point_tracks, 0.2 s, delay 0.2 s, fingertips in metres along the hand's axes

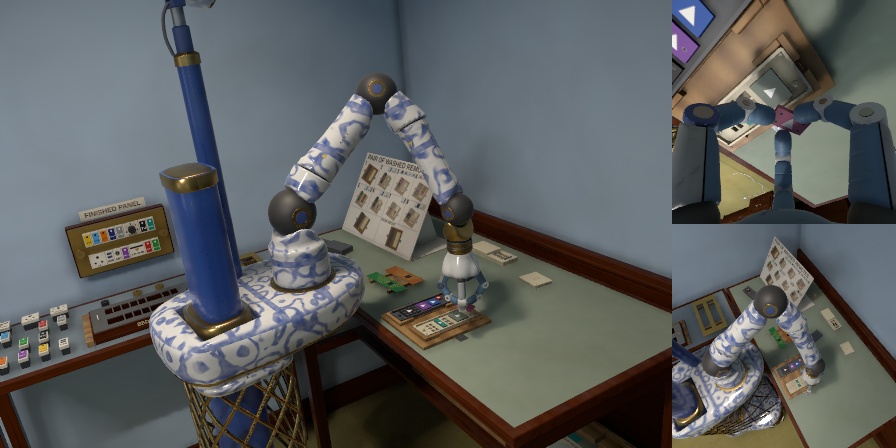R 311 199 1407, 13 93 34, 73 14 -67, 22, tips 0 -18 132, 17 9 133, -18 9 133. Base. Camera 760, -13 -93 -34
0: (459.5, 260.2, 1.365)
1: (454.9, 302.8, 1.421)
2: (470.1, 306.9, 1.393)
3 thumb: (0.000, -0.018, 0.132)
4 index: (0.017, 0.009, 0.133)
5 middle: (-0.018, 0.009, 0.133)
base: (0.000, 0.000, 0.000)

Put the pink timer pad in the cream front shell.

0: (457.4, 260.2, 1.364)
1: (455.6, 303.6, 1.415)
2: (465.3, 306.3, 1.396)
3 thumb: (0.000, -0.017, 0.131)
4 index: (0.012, 0.008, 0.130)
5 middle: (-0.013, 0.008, 0.130)
